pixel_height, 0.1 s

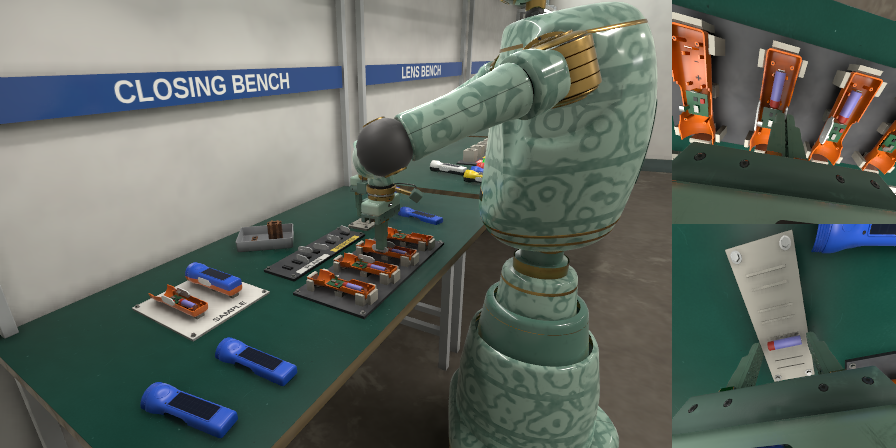R 84 425 1219, 0 100 -1, 81 0 -58, 61. L 91 403 925, -1 100 0, -57 0 -82, 1. Base. Camera 452, -2 35 94, 100 5 0

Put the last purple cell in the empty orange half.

R368213028500500500476 L380243049500500500499 B500500500
